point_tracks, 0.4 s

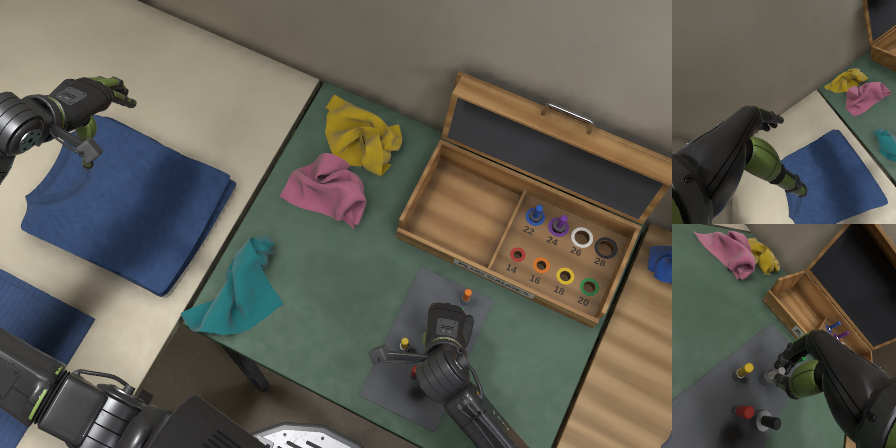R 176 196 1477, 5 35 94, 20 -92 33, 4, tips 15 37 123, 24 57 125, 6 55 125, -10 43 56, -22 42 51. L -352 -144 1293, 5 35 94, -45 85 -29, 96, tips 15 12 123, 21 -106 124, 4 -106 125, -13 -107 122, -28 -104 102. Base. Camera 2371, -4 -35 -94
0: (439.4, 317.9, 1.365)
1: (433.5, 340.8, 1.473)
2: (435.7, 327.6, 1.481)
3: (0.015, 0.037, 0.123)
4: (0.024, 0.057, 0.125)
5: (0.006, 0.055, 0.125)
6: (-0.010, 0.043, 0.056)
7: (-0.022, 0.042, 0.051)
10: (81.3, 91.4, 1.180)
11: (86.9, 160.9, 1.276)
12: (126.4, 99.8, 1.310)
13: (0.015, 0.012, 0.123)
14: (0.021, -0.106, 0.124)
15: (0.004, -0.106, 0.125)
16: (-0.013, -0.107, 0.122)
17: (-0.028, -0.104, 0.102)
base: (0.000, 0.000, 0.000)

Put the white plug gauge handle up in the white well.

0: (441.6, 311.6, 1.330)
1: (435.6, 334.2, 1.439)
2: (437.4, 323.0, 1.445)
3: (0.016, 0.050, 0.118)
4: (0.021, 0.048, 0.121)
5: (0.006, 0.050, 0.123)
6: (-0.011, 0.043, 0.055)
7: (-0.021, 0.041, 0.051)
10: (81.2, 91.3, 1.180)
11: (86.8, 160.8, 1.276)
12: (126.3, 99.8, 1.310)
